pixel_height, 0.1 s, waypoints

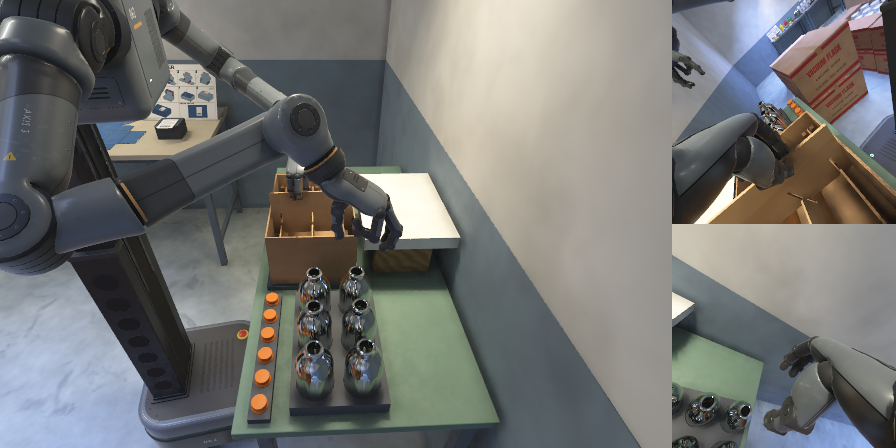R 49 386 467, 0 100 -1, 97 0 -24, 62, tips 17 8 123, 27 86 125, 6 86 124, -13 40 67. L -110 570 882, 3 100 -6, 2 6 100, 0, tips 17 -40 123, 24 -55 125, 6 -54 124, -14 -43 56. Base. Camera 832, 1 61 79, 100 -1 0

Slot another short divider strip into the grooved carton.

R361235446t500500500i500500500m500500500r500500500 L296199241499500499501t504474488i499513494m500514492r500500500 B500500501
